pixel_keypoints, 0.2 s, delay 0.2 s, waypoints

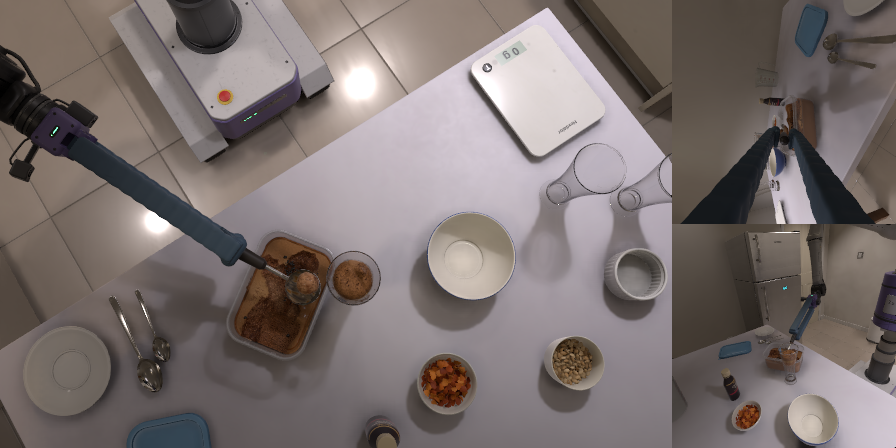R -172 33 861, 78 57 24, -23 -9 97, 21. Camera 985, 0 -18 -98

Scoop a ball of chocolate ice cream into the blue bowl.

R298512437376563474373562449
